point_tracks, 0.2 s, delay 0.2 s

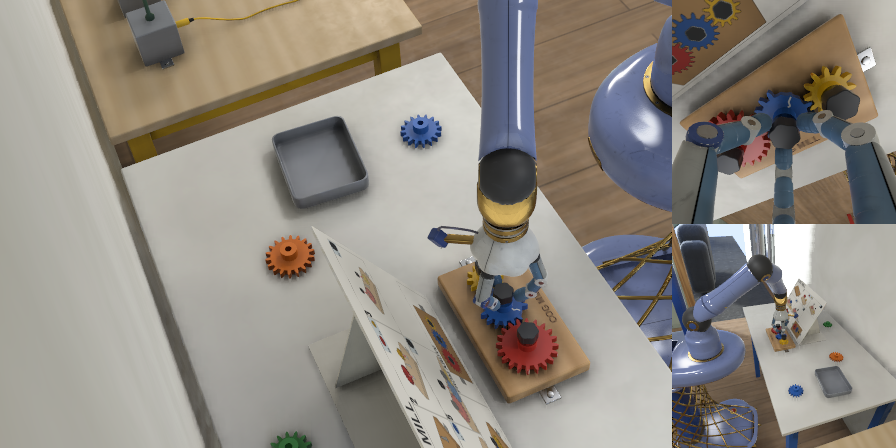R 238 96 1471, 11 62 77, 64 -64 43, 28, tips 0 -22 146, 19 11 146, -19 11 146. Base. Camera 1300, -11 -62 -78
0: (504.0, 239.1, 1.378)
1: (492.5, 302.1, 1.461)
2: (511.8, 279.5, 1.481)
3: (0.000, -0.022, 0.146)
4: (0.019, 0.011, 0.146)
5: (-0.019, 0.011, 0.146)
base: (0.000, 0.000, 0.000)

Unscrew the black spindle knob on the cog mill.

0: (504.0, 238.9, 1.378)
1: (489.6, 302.6, 1.460)
2: (514.5, 278.6, 1.481)
3: (0.000, -0.026, 0.146)
4: (0.022, 0.013, 0.147)
5: (-0.021, 0.013, 0.146)
